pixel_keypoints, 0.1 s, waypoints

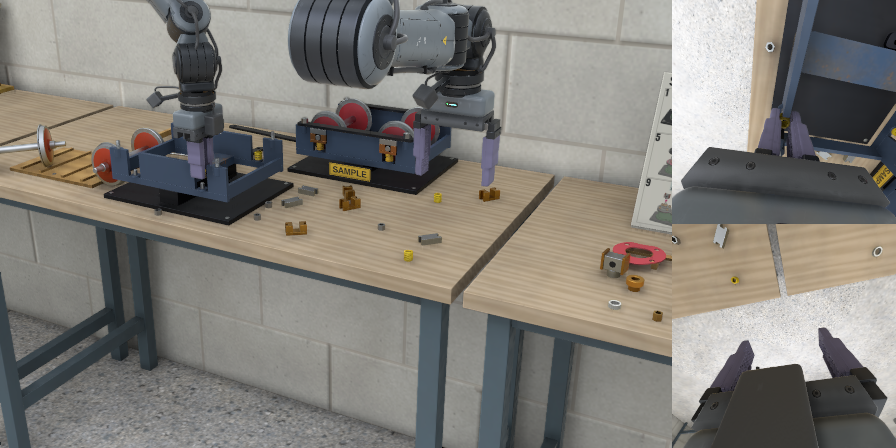R 177 -80 1285, 0 92 39, 88 18 -44, 94. L -257 -103 1645, 0 92 39, 47 -34 81, 14. Base. Camera 638, 0 -92 -39

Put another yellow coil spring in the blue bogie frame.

R621302500581410500652428500 L362343505371430503362437506
